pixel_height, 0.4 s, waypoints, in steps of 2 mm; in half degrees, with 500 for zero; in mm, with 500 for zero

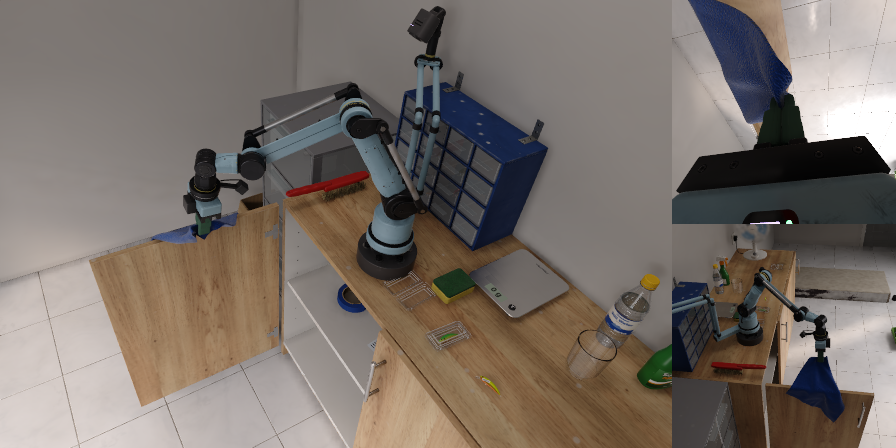R -266 855 924, -14 99 9, 51 15 -85, 5. Camera 1751, 5 66 75, 100 -8 0

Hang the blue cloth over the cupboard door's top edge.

R210261402524501505495
